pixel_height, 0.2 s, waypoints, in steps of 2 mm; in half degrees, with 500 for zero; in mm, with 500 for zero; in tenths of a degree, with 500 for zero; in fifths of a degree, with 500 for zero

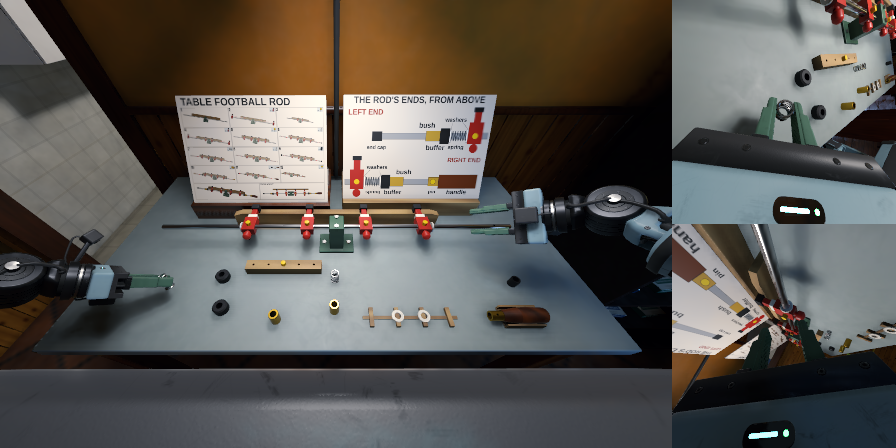R 340 387 379, -70 57 43, -1 60 -80, 38. L -399 468 265, 65 67 37, 75 -47 -47, 21. Base. Head 0 46. Camera 1428, 0 72 69, 100 0 0

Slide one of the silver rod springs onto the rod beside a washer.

R476221520501499499500 L158267486477475483480 B499500500
